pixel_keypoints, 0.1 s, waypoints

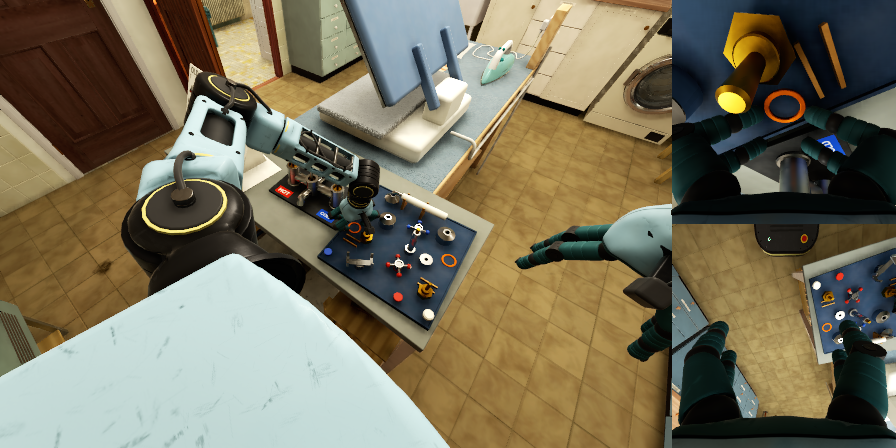R 301 82 314, 0 60 80, -59 -65 48, 112, tips 19 -66 131, 19 66 131, -19 66 131, -19 -66 131. L 47 -4 777, -7 43 90, -93 29 -21, 34, tips 19 25 110, 19 -25 110, -19 -25 110, -19 26 110. Base. Head 54 53. Camera 634, 0 -59 -81

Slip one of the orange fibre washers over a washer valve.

R854519498811671499695543499 L521467502506501502523494502t500498500i500502500m500502500r500498500 B500500500 E497500
